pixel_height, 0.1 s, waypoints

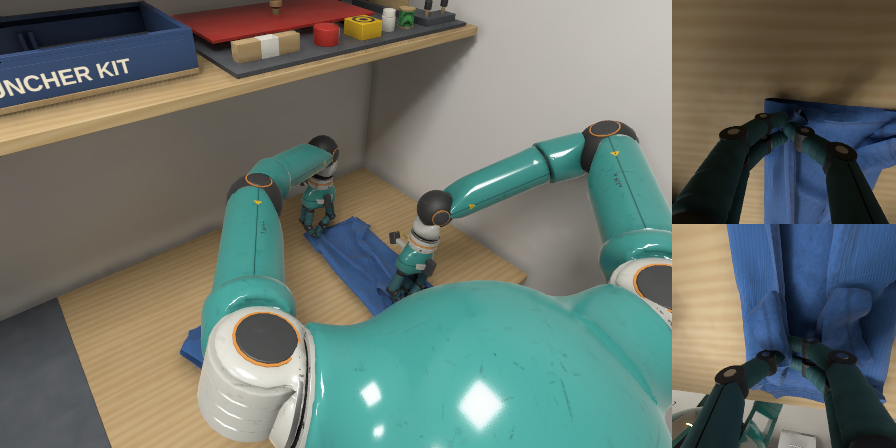R 163 699 577, -18 97 -13, 80 22 56, 0, tips 0 -5 145, 12 8 146, -12 8 146. L -28 705 803, -6 100 -3, 83 6 56, 0, tips 0 8 145, 12 -4 147, -12 -3 145. Base. Camera 738, 2 65 76, 100 -3 0

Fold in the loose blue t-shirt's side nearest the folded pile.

R400296041504500495539t500475500i500520501m500519501 L317229033501500501538t500520500i500475500m500474501 B500500500
